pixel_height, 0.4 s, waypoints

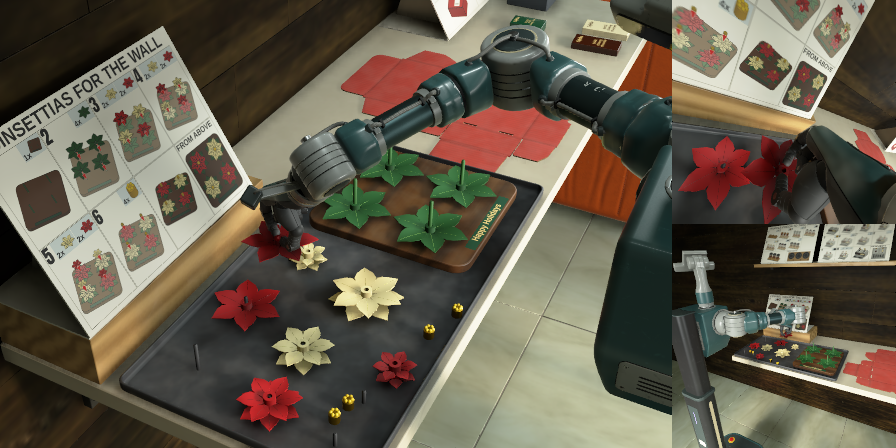R -89 856 1106, 0 100 1, -52 -1 85, 5, tips 18 32 107, 18 59 108, 7 44 64, -10 41 57, -22 41 52. Base. Camera 955, 0 60 80, 100 1 0

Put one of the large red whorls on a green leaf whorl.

R332212107500500499495t500505497i501492496m500500499r499501499l500500500 B500500500
